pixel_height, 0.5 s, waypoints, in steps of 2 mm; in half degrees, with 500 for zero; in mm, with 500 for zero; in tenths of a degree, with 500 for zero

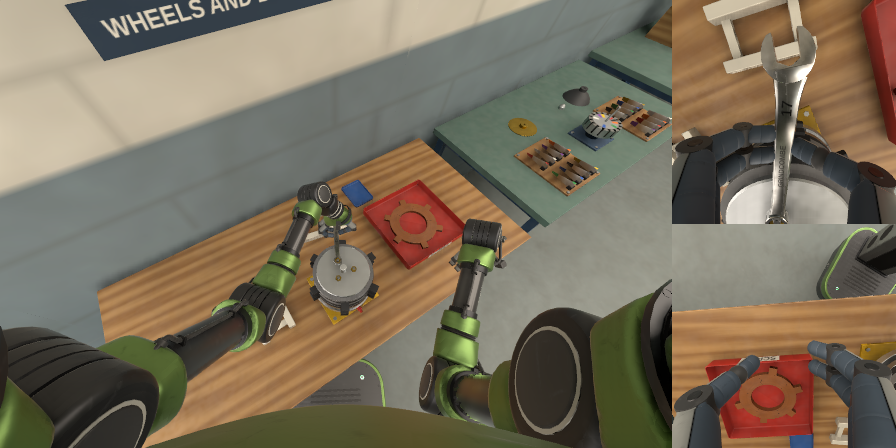R 406 794 352, 0 100 0, -84 0 -54, 52, tips 0 -35 145, 12 34 146, -12 34 147. L 0 840 469, -5 100 1, 100 5 4, 12, tips 0 14 129, 12 -15 129, -12 -14 130. Base. Camera 1817, 0 85 52, 100 0 0

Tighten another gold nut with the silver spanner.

R464258512501500500501t500500500i500501501m500500500 L351237489500561500489t500485490i500512494m500513493 B499500500
